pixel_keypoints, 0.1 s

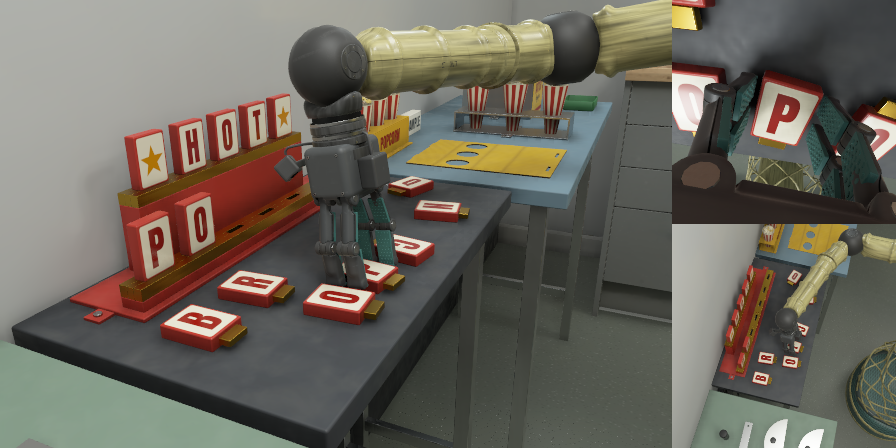R 31 46 717, 17 95 25, 55 -30 78, 60. Camera 320, -2 -93 -35

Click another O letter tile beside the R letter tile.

R508410501511570513537543490
